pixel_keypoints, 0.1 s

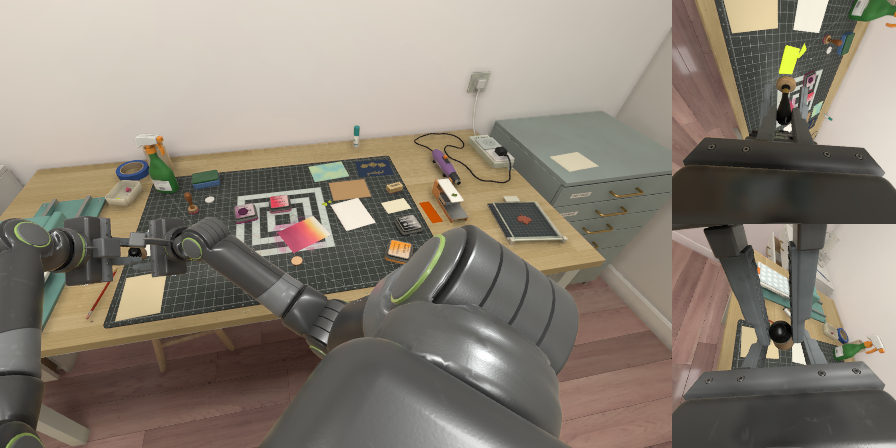R -416 62 696, -86 16 48, -12 -99 12, 46. L -403 55 651, 17 10 98, -13 -98 12, 21. Camera 764, 0 -72 -69

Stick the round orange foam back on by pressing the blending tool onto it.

R339532498304551503304533496 L241538500297533498298547502
